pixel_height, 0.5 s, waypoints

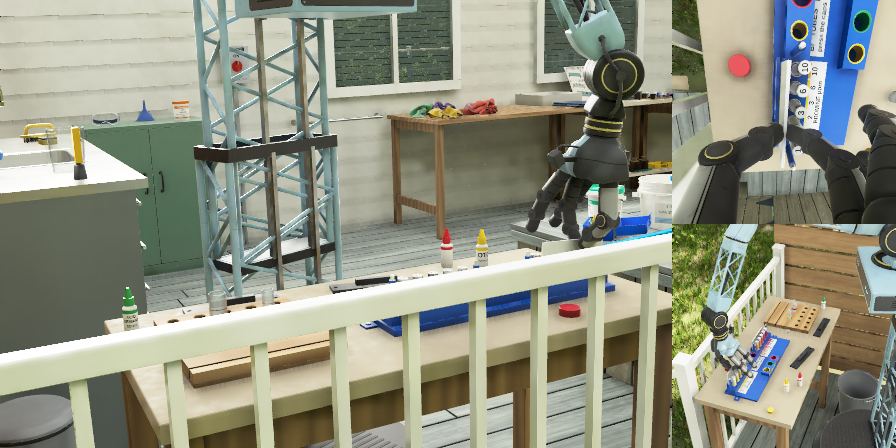R 407 326 1311, -14 99 6, -41 -12 91, 0, tips 0 -11 175, 30 94 177, 0 10 177, -30 105 172. Camera 432, -1 21 98, 100 5 0

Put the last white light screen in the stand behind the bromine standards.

R579240100502500495501t500517493i500500500m500474485r500504497
